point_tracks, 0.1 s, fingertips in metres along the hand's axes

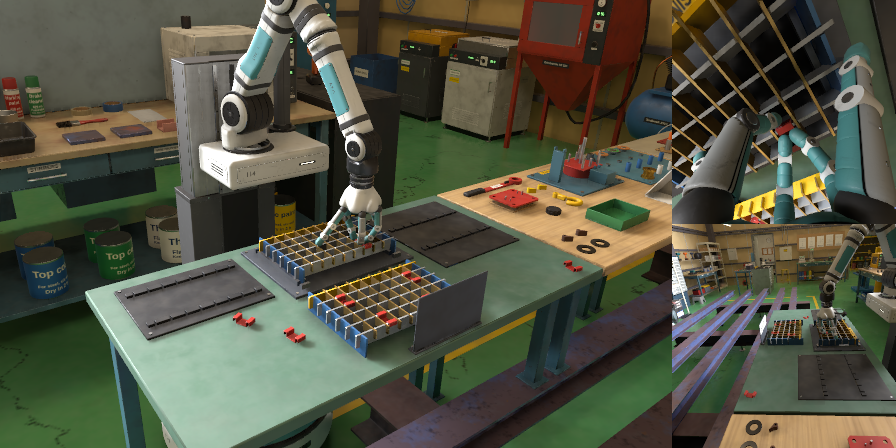R 60 37 1496, -2 90 44, 64 36 -68, 15, tips 0 -18 148, 98 -32 141, 9 12 146, -6 11 144, -105 -34 137. Base. Camera 703, 3 -91 -41
0: (360.1, 194.7, 1.443)
1: (353.6, 234.7, 1.508)
2: (362.5, 239.7, 1.484)
3 thumb: (0.000, -0.018, 0.148)
4 index: (0.098, -0.032, 0.141)
5 middle: (0.009, 0.012, 0.146)
6 ring: (-0.006, 0.011, 0.144)
7 little: (-0.105, -0.034, 0.137)
base: (0.000, 0.000, 0.000)

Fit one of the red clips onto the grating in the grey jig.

0: (359.9, 193.3, 1.440)
1: (352.9, 233.1, 1.507)
2: (363.1, 238.8, 1.479)
4 index: (0.100, -0.033, 0.140)
5 middle: (0.010, 0.013, 0.147)
6 ring: (-0.012, 0.015, 0.147)
